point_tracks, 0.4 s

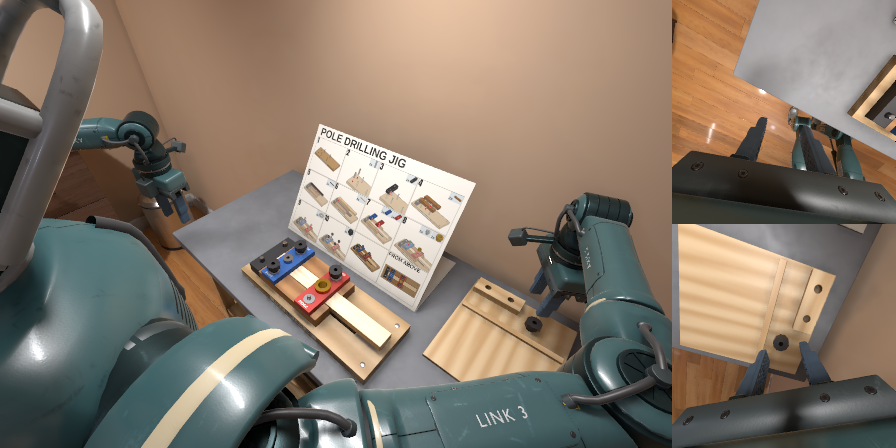R 392 145 615, 1 75 66, 21 -65 73, 43. L -379 -24 760, 2 75 66, 88 30 -37, 47. Base. Camera 618, -2 -75 -66
0: (569.1, 255.7, 0.536)
1: (544.0, 312.5, 0.592)
2: (535.7, 285.6, 0.638)
10: (155.5, 169.1, 0.682)
11: (184.9, 217.0, 0.748)
12: (165.3, 208.9, 0.773)
base: (0.000, 0.000, 0.000)

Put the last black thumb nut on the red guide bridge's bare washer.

0: (565.4, 267.2, 0.554)
1: (541.8, 321.2, 0.610)
2: (534.1, 294.4, 0.656)
